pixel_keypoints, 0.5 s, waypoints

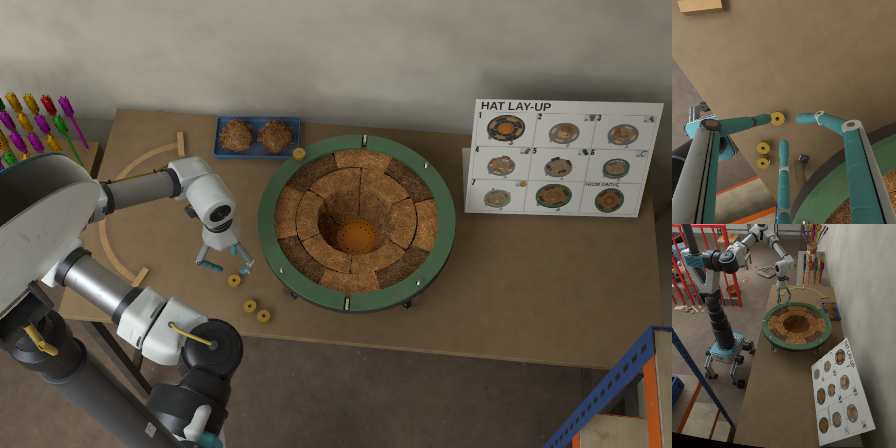R -240 90 1856, 2 47 88, 89 -41 20, 44, tips 0 -29 199, 25 14 199, -24 14 200. Base. Camera 1748, -2 -47 -88

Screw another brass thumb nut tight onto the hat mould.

R386538508383582507403562508t500500500i500500499m500500499 B500500500
